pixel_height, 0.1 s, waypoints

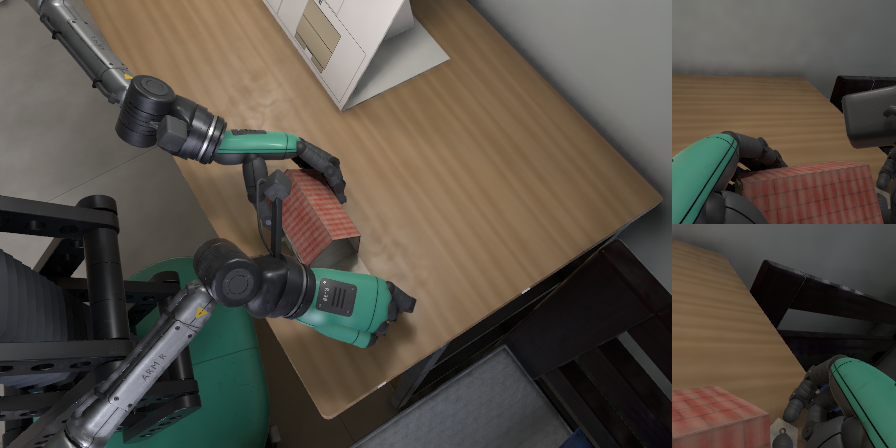R 29 658 193, 25 96 12, 95 -21 -24, 3, tips 18 35 105, 18 63 108, 6 44 68, -10 42 59, -21 40 54. L -55 615 301, 42 68 -60, -86 9 -51, 71, tips 16 -4 125, 22 -91 125, 4 -90 125, -12 -85 122, -27 -90 109. Base. Camera 659, -3 91 42, 100 3 0

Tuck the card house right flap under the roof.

R379304003506500525501t500497501i500497499m500499505r500499504l500499505 L306212040501500500486t496488500i499509500m500502500r500502500l500500500 B499500500
